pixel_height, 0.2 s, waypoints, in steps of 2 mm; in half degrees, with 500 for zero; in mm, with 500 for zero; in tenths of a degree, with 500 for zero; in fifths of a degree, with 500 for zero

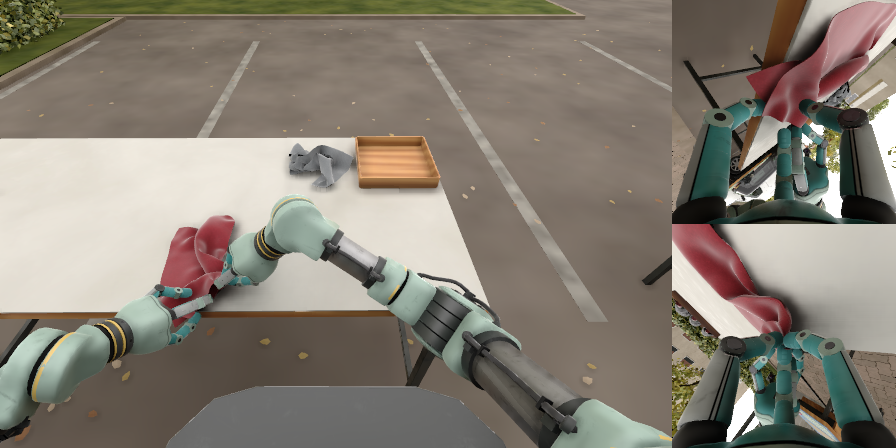R -219 533 375, -67 74 7, 30 35 -89, 2, tips 0 -9 144, 6 4 144, -8 5 145. L -275 548 325, 34 60 72, -75 -29 60, 39, tips 0 28 147, 24 -14 147, -23 -13 147. Base. Head 0 45. Camera 1397, 0 71 71, 100 0 0

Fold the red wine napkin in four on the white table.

R227277432500500500498t500509495i489493493m514491491 L194304424500500500490t500494500i495503500m505503500 B500500500 E500500
